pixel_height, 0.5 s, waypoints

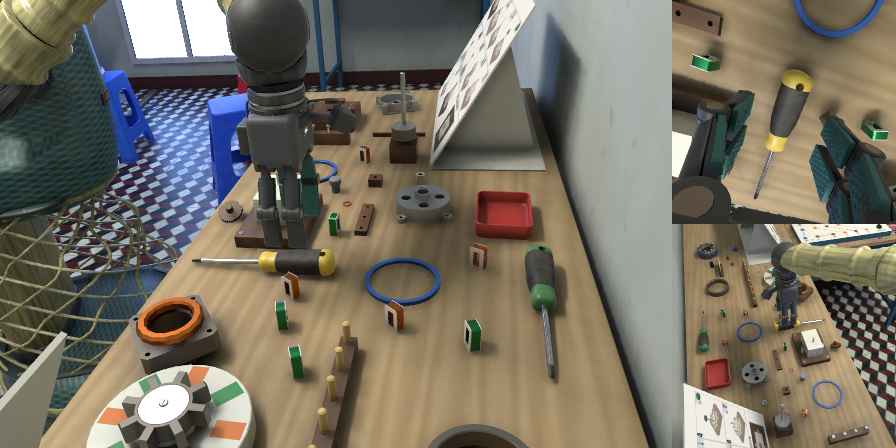R -82 345 603, -1 100 0, -20 0 -98, 64. Camera 423, -4 51 86, 100 8 0

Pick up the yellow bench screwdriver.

R294226068500501500482
